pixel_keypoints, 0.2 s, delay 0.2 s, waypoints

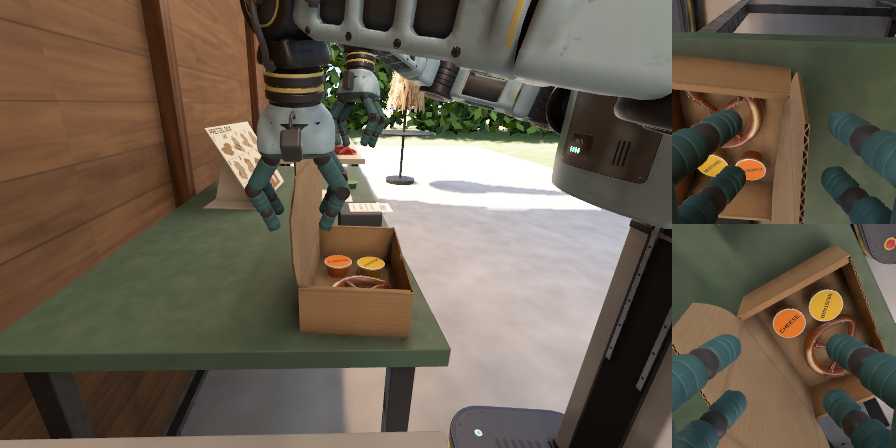R 40 -178 679, -6 98 19, 85 15 -51, 46, tips 19 -31 131, 19 31 131, -19 31 131, -19 -31 131. L -44 -15 404, -2 84 54, -100 1 -5, 46, tips 19 32 131, 19 -31 131, -19 -31 131, -19 31 131. Base. Camera 1122, 1 -94 -35

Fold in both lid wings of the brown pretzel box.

R492307564477391537503391573t500501500i500500500m500500500r500500500 L459335497440482498488482498i500499500m500500500r500500500 B500500500
